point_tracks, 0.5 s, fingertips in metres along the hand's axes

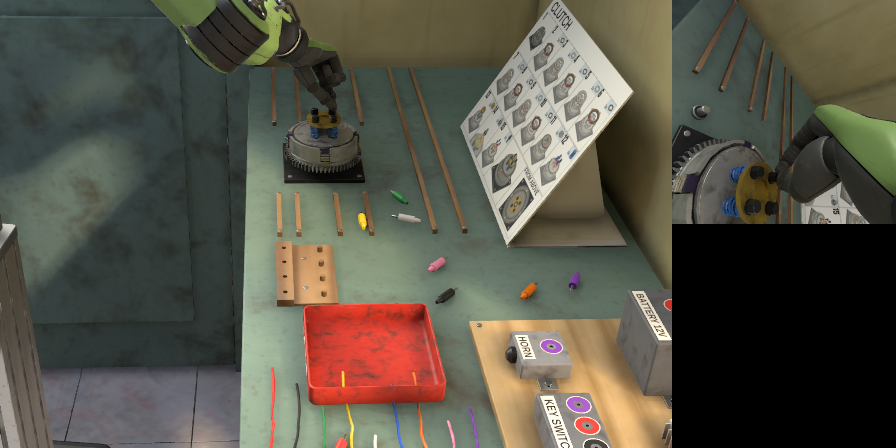R -8 -209 1676, 43 83 36, 34 -52 79, 0, tips 11 42 122, 17 53 124, 7 45 62, -10 43 56. Base. Camera 814, 3 -85 -53
0: (299.8, 40.9, 1.632)
1: (328.1, 105.1, 1.668)
2: (332.1, 100.3, 1.683)
3 thumb: (0.011, 0.042, 0.122)
4 index: (0.017, 0.053, 0.124)
5 middle: (0.007, 0.045, 0.062)
6 ring: (-0.010, 0.043, 0.056)
base: (0.000, 0.000, 0.000)

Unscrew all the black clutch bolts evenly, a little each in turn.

0: (306.2, 35.9, 1.633)
1: (328.2, 103.1, 1.664)
2: (334.0, 98.7, 1.679)
3 thumb: (0.012, 0.039, 0.122)
4 index: (0.017, 0.057, 0.124)
6 ring: (-0.010, 0.042, 0.056)
